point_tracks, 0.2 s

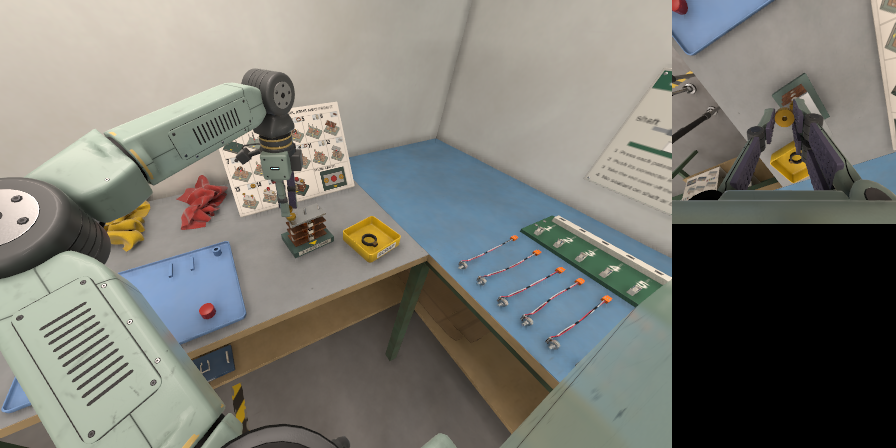R -118 -44 602, 0 76 65, 2 -65 76, 22. Base. Camera 1318, 0 -76 -65
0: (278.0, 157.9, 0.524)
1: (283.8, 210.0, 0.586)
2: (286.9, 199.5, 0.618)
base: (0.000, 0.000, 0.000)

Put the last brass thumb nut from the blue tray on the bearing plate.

0: (299.6, 149.2, 0.550)
1: (305.3, 198.2, 0.618)
2: (302.8, 191.7, 0.639)
